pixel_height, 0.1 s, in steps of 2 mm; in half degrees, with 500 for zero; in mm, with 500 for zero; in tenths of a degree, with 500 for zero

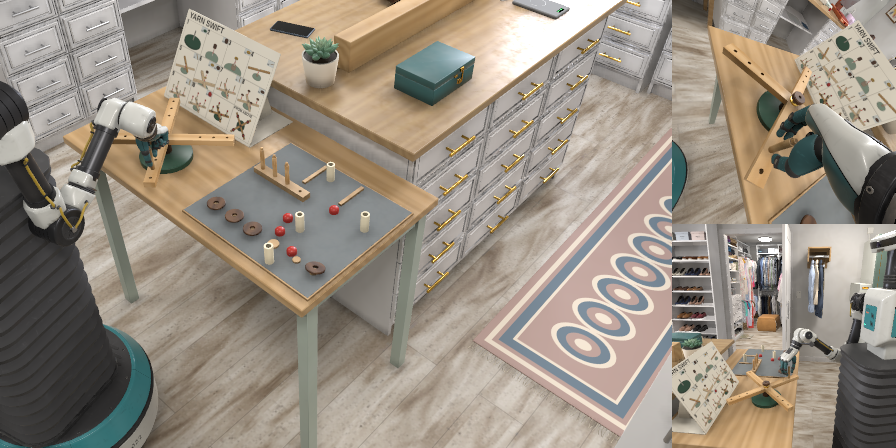R -488 1172 1500, 0 100 -1, -7 1 100, 27, tips 15 26 124, 24 68 126, 7 68 125, -10 41 63, -22 40 57. Base. Camera 2088, 1 69 73, 100 -2 0

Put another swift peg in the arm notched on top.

R148148472500500500504t501497500i500502500m499502500r500500501l500500501 B500500500
